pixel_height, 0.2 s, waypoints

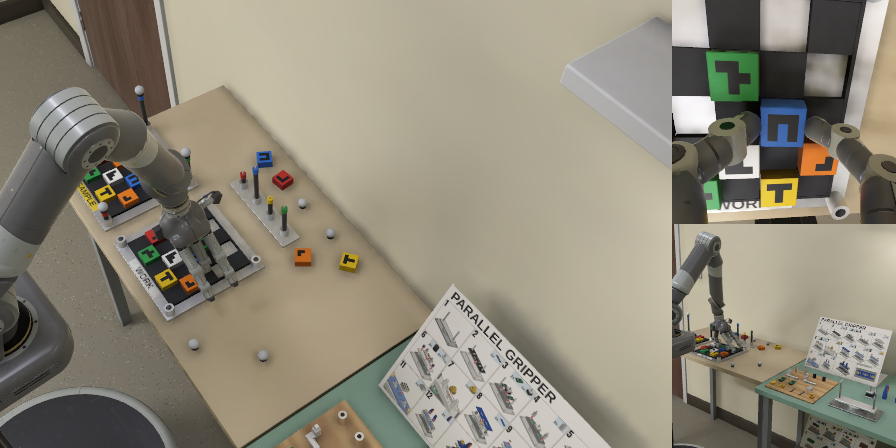R -246 1432 989, 13 99 -3, 59 -10 -80, 36, tips 0 -31 176, 30 116 164, 0 27 178, -30 116 164. Base. Camera 1476, 4 79 61, 100 -5 0

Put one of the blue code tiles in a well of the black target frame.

R194257043500500505486t500501500i500500500m500499500r500499501 B500500500
